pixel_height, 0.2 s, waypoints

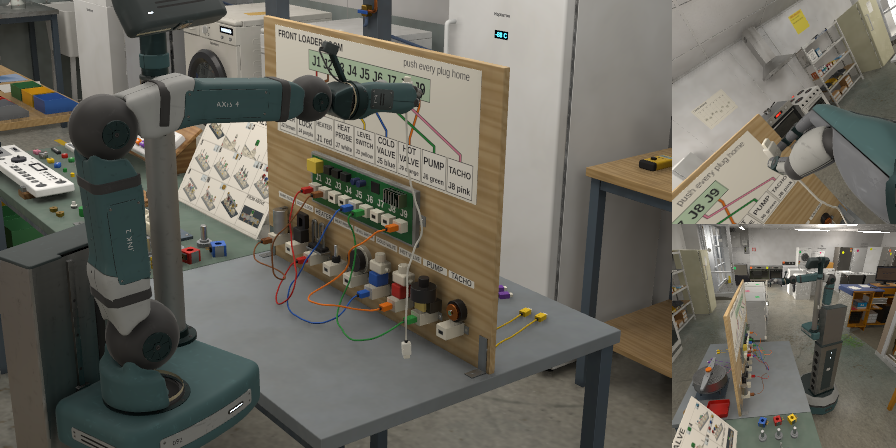R 124 385 1805, 29 18 94, 95 4 -31, 5, tips 16 32 124, 16 60 125, 7 45 63. Base. Camera 995, 0 33 94, 100 1 0

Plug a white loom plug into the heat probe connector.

R405093610500500500495t502516495i502484494m500499501 B472500489
